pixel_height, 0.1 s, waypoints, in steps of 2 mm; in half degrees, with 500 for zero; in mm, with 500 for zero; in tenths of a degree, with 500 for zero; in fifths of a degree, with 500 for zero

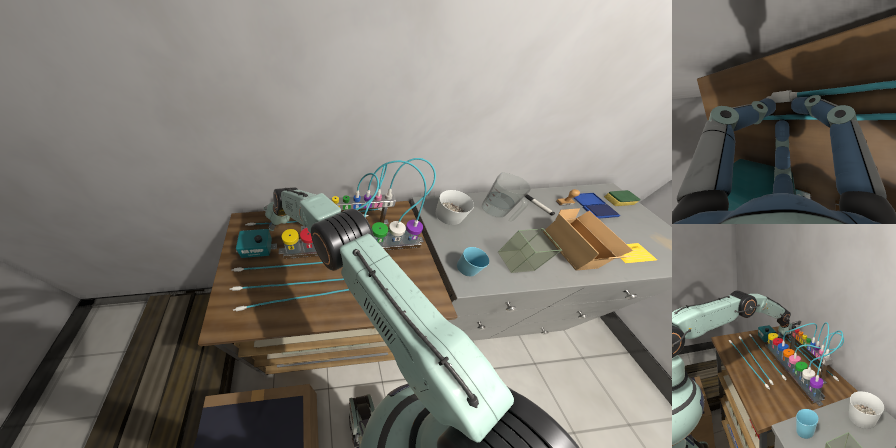R -261 734 640, -40 84 37, 67 55 -50, 23, tips 0 -20 147, 18 8 146, -18 7 145. Base. Head -6 50. Camera 1552, 0 77 64, 100 0 0

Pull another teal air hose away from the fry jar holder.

R273220406500501499495t500505498i494498497m505500498 B500500500 E497500
